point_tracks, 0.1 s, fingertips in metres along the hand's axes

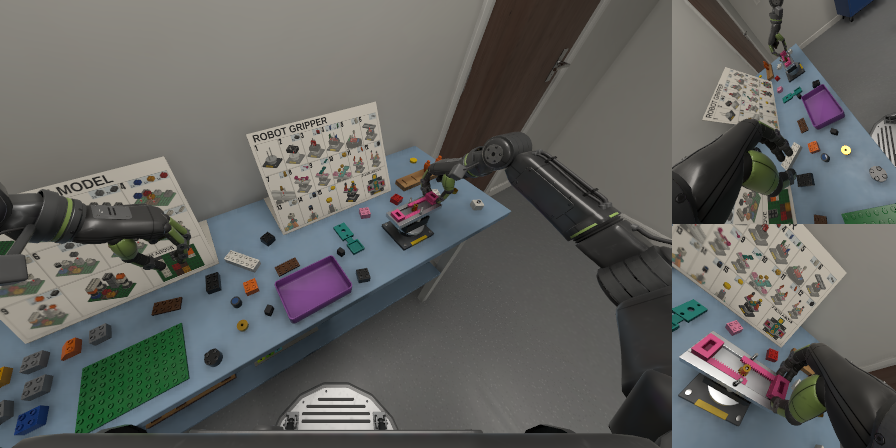R 277 -83 680, 1 65 76, -49 -66 57, 27, tips 15 26 124, 24 68 125, 6 68 125, -10 43 56, -22 42 51. L -299 64 427, -1 66 75, -77 48 -42, 17, tips 15 -31 124, 24 -63 125, 7 -63 125, -10 -40 66, -21 -39 59. Base. Head 0 49. Camera 1403, 0 -66 -75
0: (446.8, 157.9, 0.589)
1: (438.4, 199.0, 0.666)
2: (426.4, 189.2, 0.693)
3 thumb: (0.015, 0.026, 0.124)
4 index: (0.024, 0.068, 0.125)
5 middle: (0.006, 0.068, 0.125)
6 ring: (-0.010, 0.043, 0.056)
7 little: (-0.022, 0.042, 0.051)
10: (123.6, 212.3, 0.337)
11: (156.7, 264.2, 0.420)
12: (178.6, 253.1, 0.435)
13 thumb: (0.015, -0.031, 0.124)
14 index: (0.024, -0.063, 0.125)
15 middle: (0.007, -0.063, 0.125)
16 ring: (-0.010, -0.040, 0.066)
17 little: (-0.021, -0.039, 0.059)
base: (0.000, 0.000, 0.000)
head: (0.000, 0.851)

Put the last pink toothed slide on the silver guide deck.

0: (446.5, 159.3, 0.592)
1: (436.2, 198.5, 0.674)
2: (428.0, 191.7, 0.692)
3 thumb: (0.018, 0.052, 0.115)
4 index: (0.023, 0.055, 0.122)
5 middle: (0.006, 0.055, 0.120)
6 ring: (-0.010, 0.043, 0.055)
7 little: (-0.021, 0.042, 0.051)
10: (123.7, 212.3, 0.337)
11: (156.9, 264.1, 0.420)
12: (178.6, 253.1, 0.435)
16 ring: (-0.010, -0.040, 0.065)
head: (-0.002, 0.850)
